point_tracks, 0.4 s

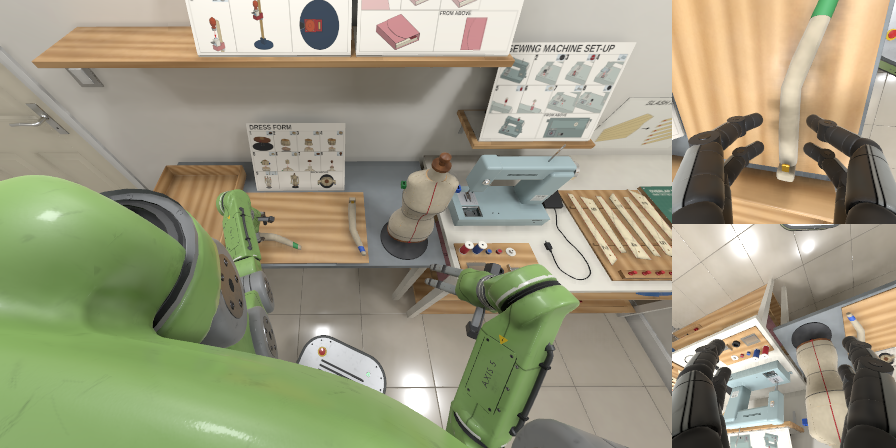R 301 149 570, 15 19 97, -92 -34 21, 126, tips 18 -74 147, 18 74 147, -18 74 147, -18 -74 147. L -304 25 948, 0 34 94, -3 94 -34, 48, tips 18 32 146, 18 -32 146, -18 -32 147, -18 32 146. Base. Camera 1664, 0 -52 -85
0: (484.7, 289.5, 0.453)
1: (493.9, 297.9, 0.555)
2: (430.8, 273.7, 0.585)
3: (0.018, -0.074, 0.147)
4: (0.018, 0.074, 0.147)
5: (-0.018, 0.074, 0.147)
6: (-0.018, -0.074, 0.147)
10: (247.9, 218.6, 0.835)
11: (257.0, 237.6, 0.937)
12: (259.4, 221.4, 0.960)
13: (0.018, 0.032, 0.146)
14: (0.018, -0.032, 0.146)
15: (-0.018, -0.032, 0.147)
16: (-0.018, 0.032, 0.146)
base: (0.000, 0.000, 0.000)

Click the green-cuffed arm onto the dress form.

0: (484.7, 289.5, 0.453)
1: (493.8, 298.0, 0.555)
2: (430.8, 273.7, 0.585)
10: (250.7, 222.0, 0.853)
11: (259.1, 239.8, 0.956)
12: (261.5, 223.8, 0.977)
14: (0.018, -0.031, 0.146)
15: (-0.018, -0.031, 0.147)
